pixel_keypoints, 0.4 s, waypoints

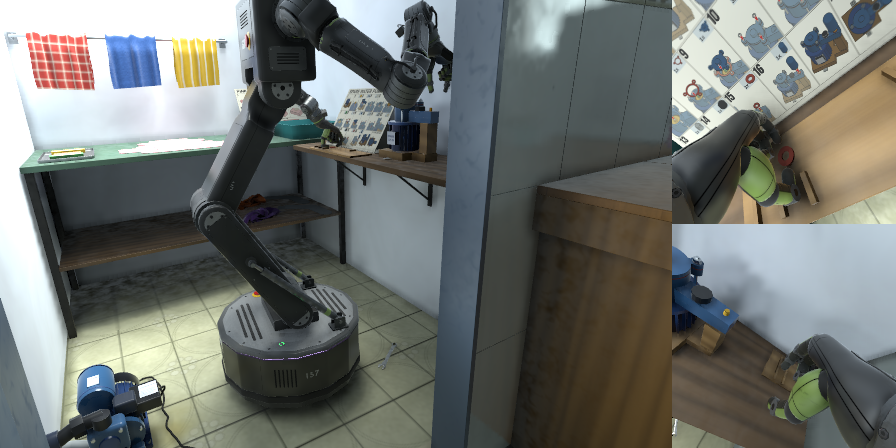R 321 -425 1264, 3 95 32, 86 -19 47, 28, tips 15 17 124, 16 76 126, 7 44 74, -10 40 66, -22 39 59. L -16 -352 1888, 2 94 33, -86 19 -48, 23, tips 16 -21 106, 17 -73 107, 6 -44 74, -10 -41 66, -21 -39 60. Base. Camera 1027, -3 -95 -32

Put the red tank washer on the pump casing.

R603234500596297502605296498t500500500i500500500m500500500r500500500l500500500 L495348501493388502498386499t501495500i500504500m500500500r500500500l500500500 B500500500
